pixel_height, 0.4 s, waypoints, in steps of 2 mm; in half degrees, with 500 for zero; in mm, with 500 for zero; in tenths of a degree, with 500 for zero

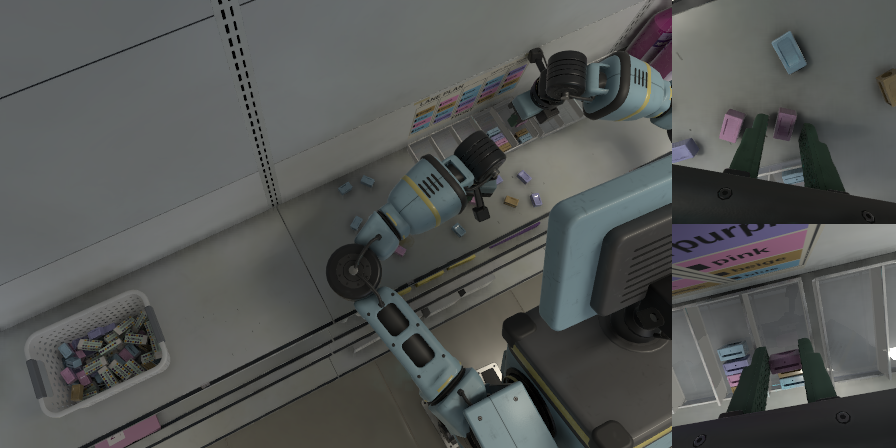R 423 1090 641, -8 99 15, 89 1 46, 28. L 267 1110 453, 0 100 0, -100 0 4, 31. Base. Camera 2136, 1 94 34, 100 -1 0

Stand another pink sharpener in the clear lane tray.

R516124510500500500495 L453200508 B500500500
